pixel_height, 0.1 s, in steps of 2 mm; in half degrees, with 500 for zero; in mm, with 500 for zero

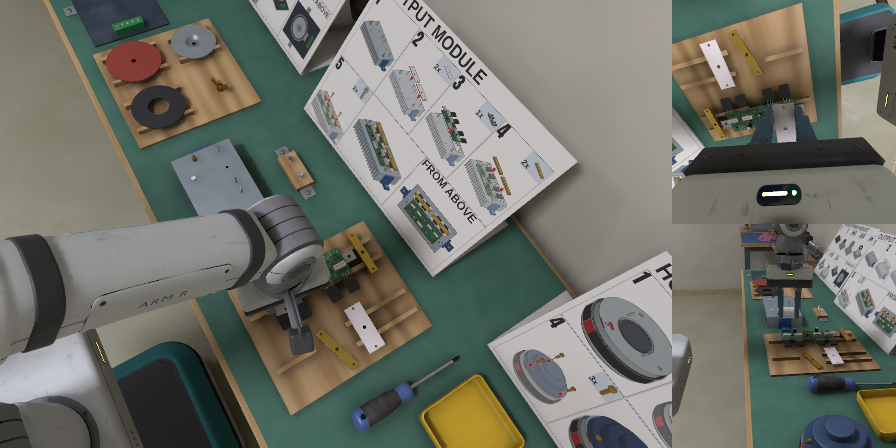R -7 628 154, 2 100 -3, -92 1 -38, 29. Camera 1581, 10 91 40, 99 -11 0

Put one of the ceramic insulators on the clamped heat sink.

R271261476500493500471
